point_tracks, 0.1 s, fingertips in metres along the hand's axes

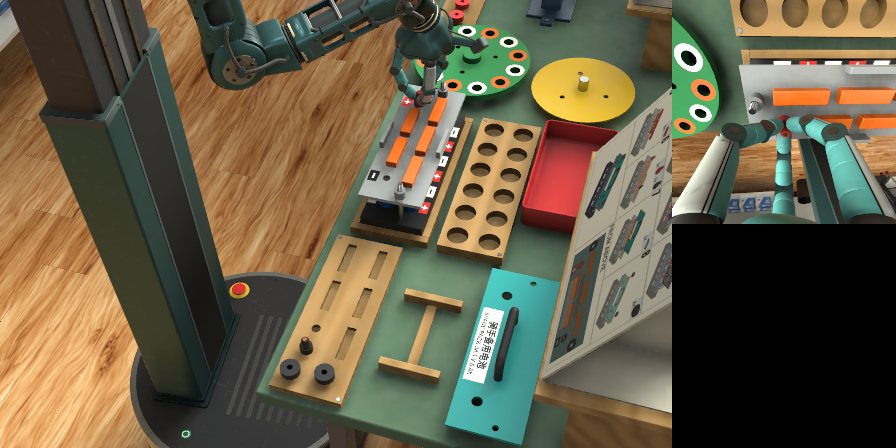R 146 -226 1557, 0 70 72, -76 46 -45, 7, tips 0 -10 151, 11 6 151, -11 6 151. Base. Camera 1114, -8 -67 -74
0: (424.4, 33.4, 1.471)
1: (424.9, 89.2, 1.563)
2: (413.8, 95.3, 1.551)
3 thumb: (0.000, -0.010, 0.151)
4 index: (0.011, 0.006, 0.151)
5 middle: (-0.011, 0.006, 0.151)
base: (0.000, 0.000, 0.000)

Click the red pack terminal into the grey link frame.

0: (425.4, 39.5, 1.480)
1: (424.2, 95.5, 1.570)
2: (415.9, 100.1, 1.561)
3 thumb: (0.000, 0.004, 0.143)
4 index: (-0.007, -0.005, 0.139)
5 middle: (0.008, -0.005, 0.139)
